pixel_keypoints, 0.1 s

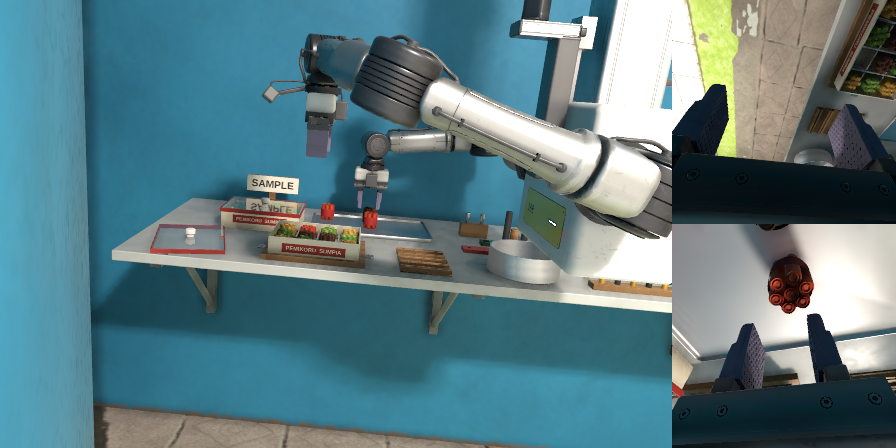R 95 -59 1596, -9 97 24, 100 10 -3, 41. L -33 -148 1067, -8 97 25, 4 -24 97, 94. Base. Camera 407, 8 -97 -24

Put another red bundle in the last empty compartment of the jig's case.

R539406515524466514545468514 L487291500 B500500500
